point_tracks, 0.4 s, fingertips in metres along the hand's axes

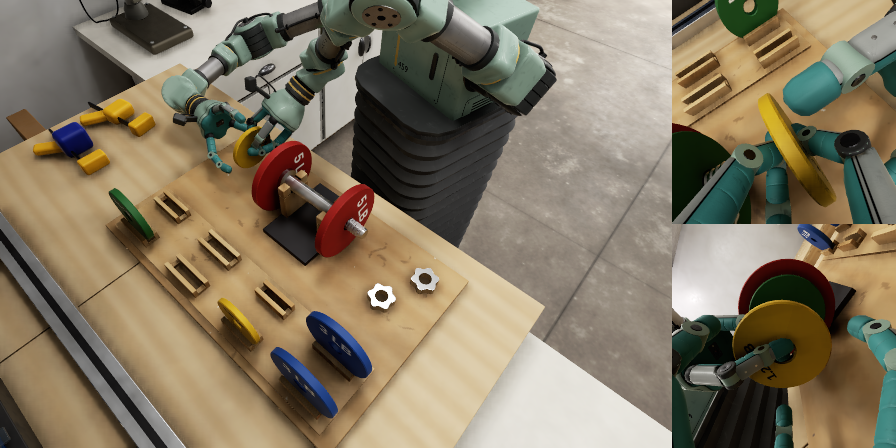R -203 -181 911, 74 57 -37, -3 57 82, 122, tips 0 -69 147, 60 35 147, -59 35 147. L -183 -161 892, -66 69 29, -60 -72 34, 7, tips 0 11 144, -13 8 136, 7 -5 142. Base. Camera 738, 1 -59 -81
0: (210.3, 116.4, 0.955)
1: (238.7, 116.8, 0.853)
2: (248.4, 163.8, 0.969)
3 thumb: (0.000, -0.069, 0.147)
4 index: (0.060, 0.035, 0.147)
5 middle: (-0.059, 0.035, 0.147)
10: (285.6, 106.5, 0.856)
11: (248.0, 145.1, 0.896)
12: (254.6, 153.2, 0.887)
13 thumb: (0.000, 0.011, 0.144)
14 index: (-0.013, 0.008, 0.136)
15 middle: (0.007, -0.005, 0.142)
base: (0.000, 0.000, 0.000)

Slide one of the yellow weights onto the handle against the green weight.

0: (215.1, 120.2, 0.948)
1: (245.0, 123.4, 0.850)
2: (253.2, 166.3, 0.958)
3 thumb: (0.000, -0.064, 0.147)
4 index: (0.054, 0.031, 0.147)
5 middle: (-0.055, 0.032, 0.147)
10: (285.8, 106.4, 0.855)
11: (245.0, 141.1, 0.900)
12: (258.0, 157.2, 0.882)
13 thumb: (0.000, -0.012, 0.130)
14 index: (-0.027, 0.015, 0.122)
15 middle: (0.028, 0.016, 0.117)
base: (0.000, 0.000, 0.001)
